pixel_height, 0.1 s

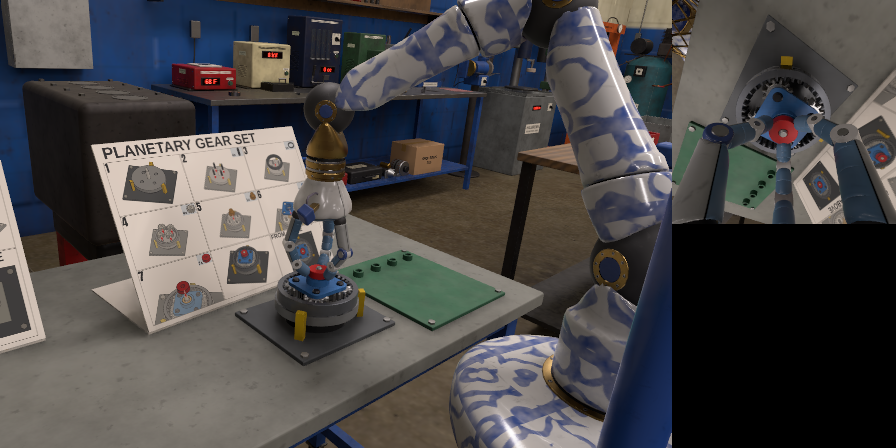R -2 353 795, 0 100 -1, -72 1 70, 28, tips 0 -23 146, 19 11 146, -19 11 146. Base. Camera 444, 2 33 94, 100 -7 0

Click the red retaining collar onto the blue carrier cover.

R319263096500500500502t500499499i501501499m499501499 B500500500
